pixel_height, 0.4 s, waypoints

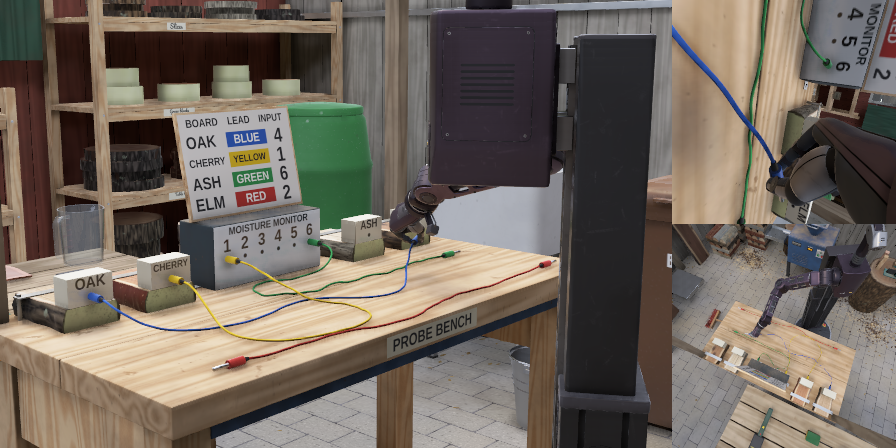R 167 411 1974, 39 65 65, -91 17 38, 3, tips 14 28 105, 13 49 106, 6 38 52, -8 36 47, -18 35 43. Base. Camera 478, 0 19 98, 100 0 0

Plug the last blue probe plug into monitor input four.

R380233091500455474497t503523490i505477489m500500500r500500500l500500500 B500500500
